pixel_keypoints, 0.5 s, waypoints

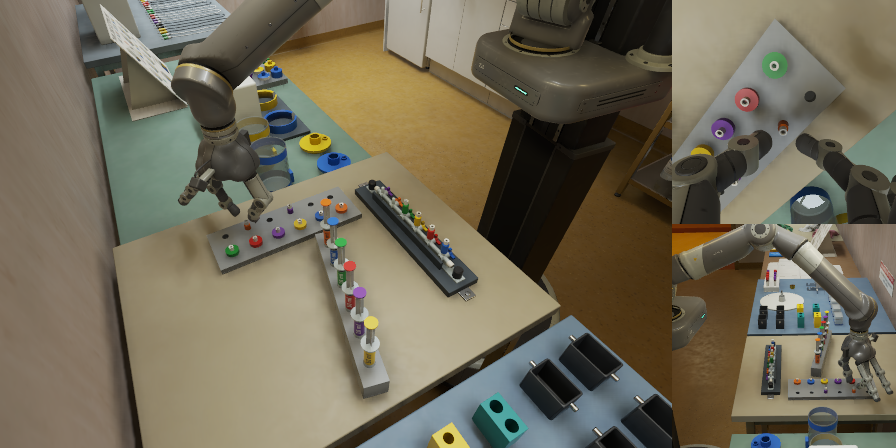R -192 -29 797, 4 71 71, -91 -26 31, 24, tips 0 -24 176, 30 125 157, 0 22 178, -30 122 159. Base. Camera 599, -4 -71 -70

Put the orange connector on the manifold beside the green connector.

R397427527419497524401490523t500500500i500500500m500500500r500503497 B500500500
